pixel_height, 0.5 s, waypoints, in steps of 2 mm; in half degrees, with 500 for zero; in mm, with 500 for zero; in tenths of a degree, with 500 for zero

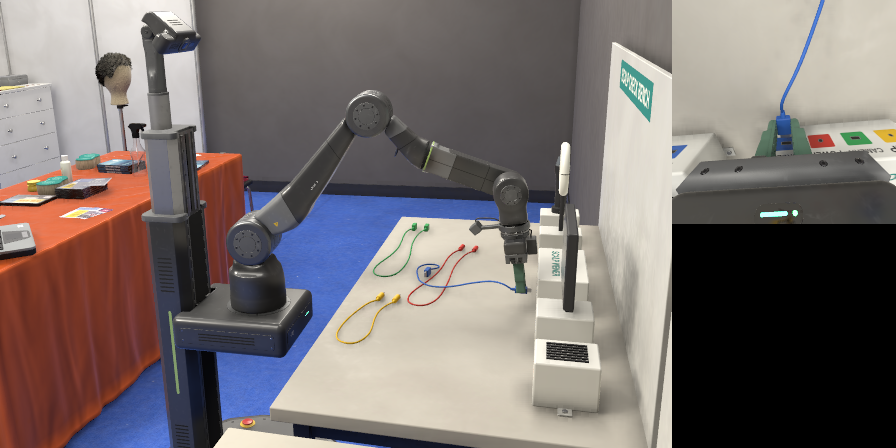R 406 617 1539, 14 99 -3, 27 0 96, 19. Base. Camera 1472, -1 28 96, 100 3 0

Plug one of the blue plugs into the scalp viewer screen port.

R527284428500500499491 B500500500
